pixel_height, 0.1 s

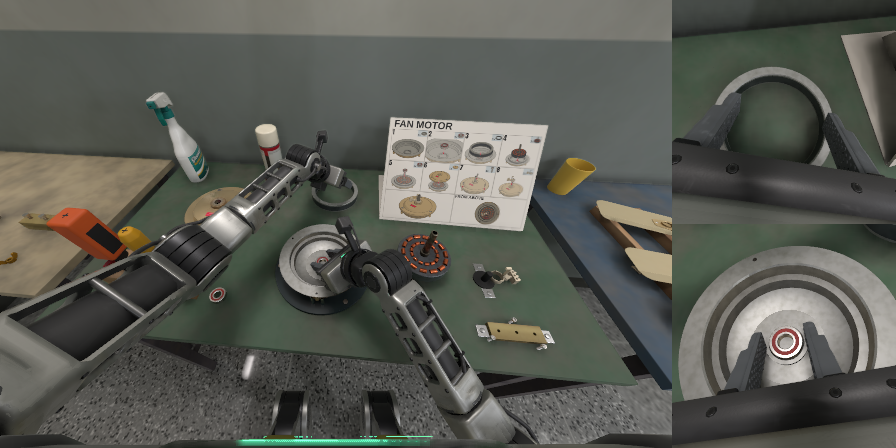R -29 456 288, -52 67 53, 71 -1 71, 40. L -2 429 558, 34 72 61, 87 0 -49, 86. Base. Head 0 49. Camera 497, 0 75 66, 100 0 0

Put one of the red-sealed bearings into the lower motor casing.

R323259042498500499500 L334179067 B500500500 E500499
